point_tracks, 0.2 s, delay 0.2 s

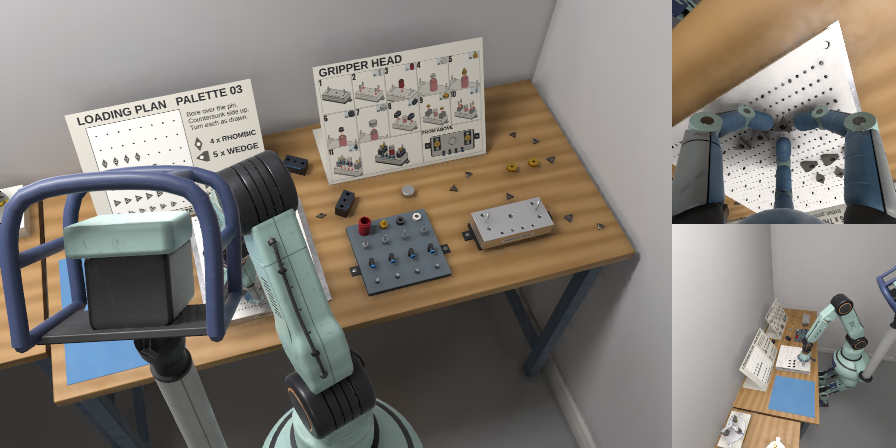R -211 153 1565, 0 55 83, -72 -58 39, 27, tips 0 -22 132, 18 10 132, -19 10 133. Base. Camera 1409, -1 -56 -83
0: (234.5, 264.0, 1.465)
1: (248.1, 297.4, 1.556)
2: (234.2, 284.7, 1.574)
3: (0.000, -0.022, 0.132)
4: (0.018, 0.010, 0.132)
5: (-0.019, 0.010, 0.133)
base: (0.000, 0.000, 0.000)

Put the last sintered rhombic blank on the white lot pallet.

0: (234.2, 262.8, 1.461)
1: (248.0, 296.6, 1.551)
2: (233.7, 283.5, 1.570)
3: (0.000, -0.022, 0.133)
4: (0.019, 0.011, 0.133)
